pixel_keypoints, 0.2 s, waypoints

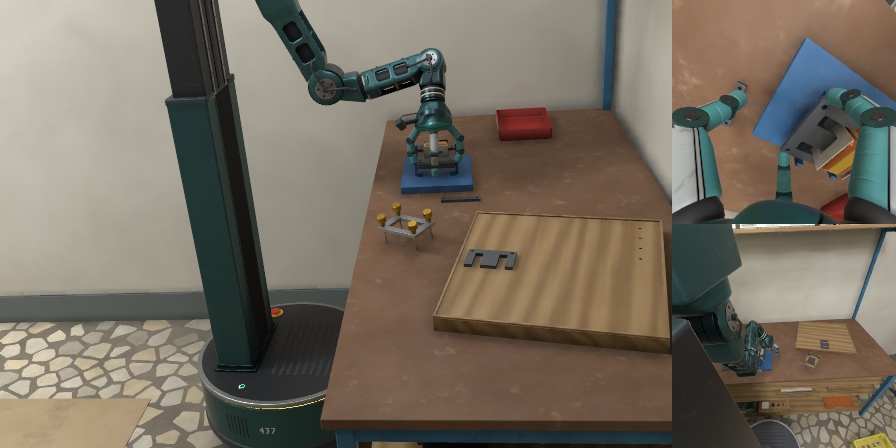R 250 -154 1936, 10 90 42, 13 -43 89, 104, tips 0 -57 153, 54 31 152, -54 31 153. Base. Camera 774, -10 -90 -42

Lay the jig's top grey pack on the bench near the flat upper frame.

R596338500598421498598393501t500490500i503502501m497502501 B500500500
